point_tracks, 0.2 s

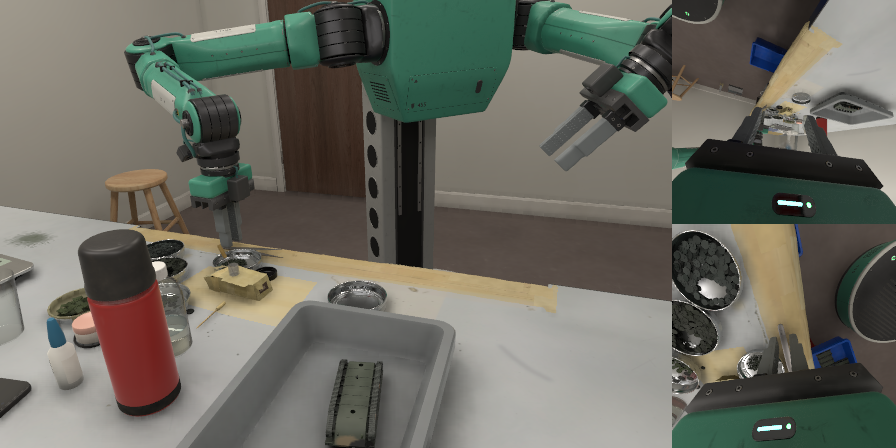R -186 23 876, 6 92 39, 47 -37 80, 16. L 299 -97 664, -65 67 36, -11 39 -91, 64. Camera 1122, -6 -92 -38
0: (219.6, 170.8, 0.829)
1: (223.3, 240.0, 0.862)
2: (236.4, 231.9, 0.891)
10: (635.8, 82.2, 0.621)
11: (567.7, 159.5, 0.626)
12: (548.8, 143.4, 0.703)

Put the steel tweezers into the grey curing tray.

0: (220.6, 176.7, 0.833)
1: (224.1, 245.4, 0.866)
2: (237.2, 237.1, 0.895)
10: (635.7, 81.9, 0.621)
11: (567.7, 159.3, 0.626)
12: (548.8, 143.1, 0.703)
